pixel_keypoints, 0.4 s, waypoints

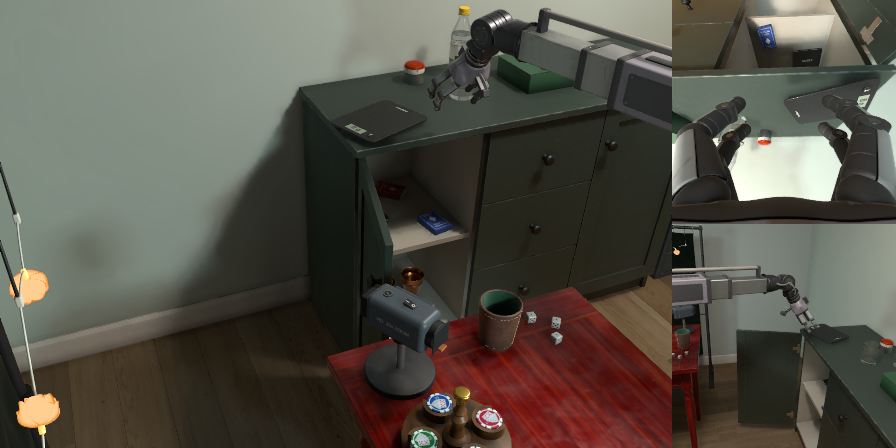R 290 -313 1705, -19 42 89, -93 21 -30, 85, tips 18 -50 147, 18 50 147, -18 50 147, -18 -50 147. Camera 1638, -1 -83 -56

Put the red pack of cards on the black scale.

R628328537631363535592373534t500500500i500500500m500500500r500500500
